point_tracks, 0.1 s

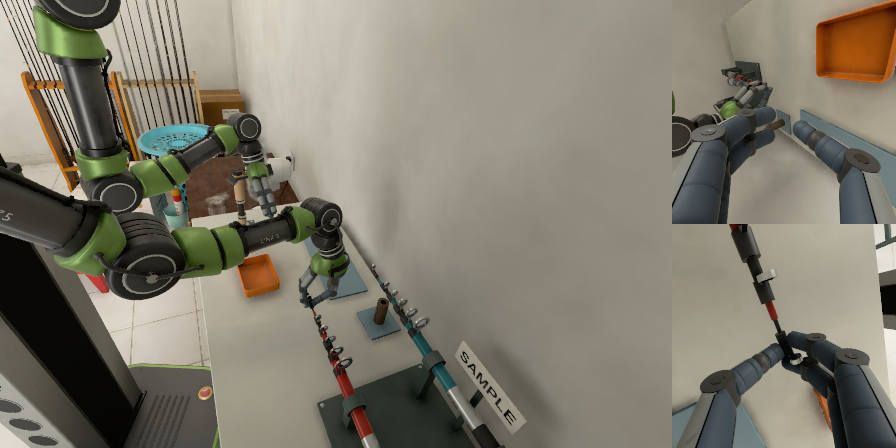R -60 188 828, -40 83 38, -90 -27 -36, 0, tips 0 -8 145, 12 11 147, -12 4 145. L -183 -36 919, 32 93 -19, -12 24 96, 16, tips 0 17 145, 12 -16 147, -12 -16 146. Base. Camera 747, 9 -79 -61
0: (329.7, 260.6, 0.782)
1: (314.4, 299.6, 0.832)
2: (307.0, 298.1, 0.824)
3: (0.000, -0.008, 0.145)
4: (0.012, 0.011, 0.147)
5: (-0.012, 0.004, 0.145)
10: (256.4, 171.0, 0.942)
11: (269.1, 211.9, 0.937)
12: (268.2, 208.2, 0.902)
13: (0.000, 0.017, 0.145)
14: (0.012, -0.016, 0.147)
15: (-0.012, -0.016, 0.146)
base: (0.000, 0.000, 0.000)

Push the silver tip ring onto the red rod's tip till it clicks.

0: (331.8, 263.3, 0.778)
1: (315.5, 302.5, 0.826)
2: (308.1, 300.9, 0.819)
3: (0.000, -0.004, 0.144)
4: (0.012, 0.003, 0.144)
10: (256.4, 171.1, 0.942)
11: (269.1, 211.9, 0.937)
12: (268.2, 208.2, 0.901)
14: (0.012, -0.017, 0.147)
15: (-0.012, -0.015, 0.146)
